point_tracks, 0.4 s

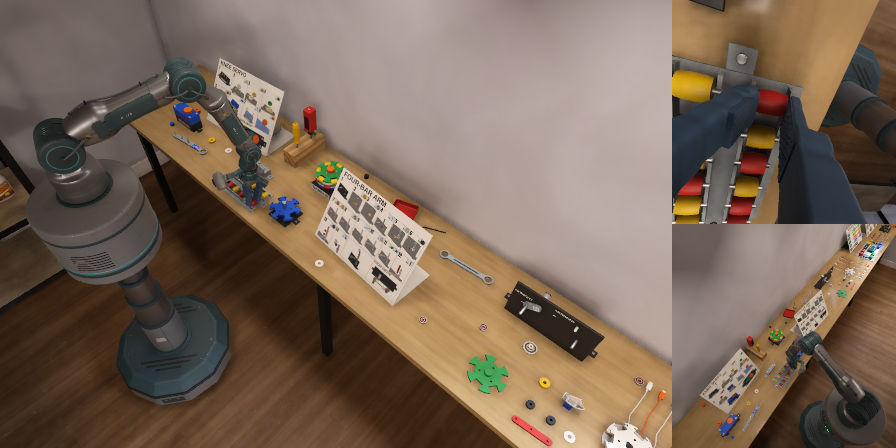R -349 -89 1888, -11 72 68, -69 44 -57, 24. Base. Camera 2235, -1 -64 -77
0: (248.3, 177.6, 1.806)
1: (253.1, 198.8, 1.900)
2: (244.5, 203.2, 1.875)
base: (0.000, 0.000, 0.000)

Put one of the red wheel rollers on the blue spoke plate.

0: (247.7, 175.6, 1.797)
1: (250.3, 198.2, 1.884)
2: (246.3, 200.2, 1.873)
